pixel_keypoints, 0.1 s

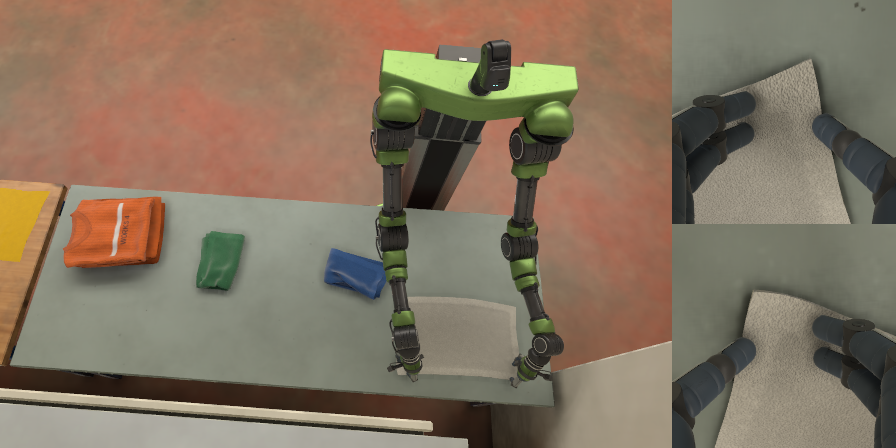R 256 522 1717, -2 41 91, -40 -84 37, 37, tips 0 -28 145, 12 27 147, -12 27 146. L 656 543 1712, -2 41 91, -49 79 -36, 38, tips 0 28 146, 12 -27 146, -12 -27 147. Base. Camera 2599, 2 -40 -91

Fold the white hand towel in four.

R573703501571719502566701500t500500500i500500500m500500500 L690713501673732500680707502t500500500i500500501m500500500 B500500500
